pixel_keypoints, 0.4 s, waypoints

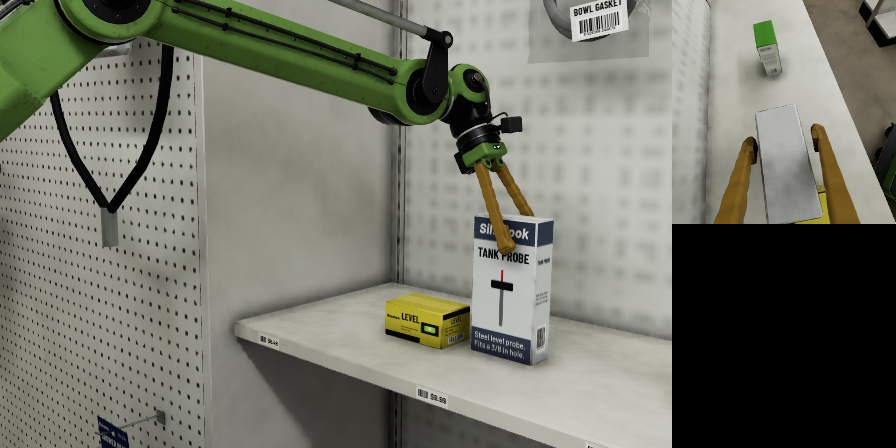R 285 25 1089, 35 91 -22, -72 11 -69, 78. Camera 373, 0 -99 -15

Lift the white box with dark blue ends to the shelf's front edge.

R653420501696521492671528510
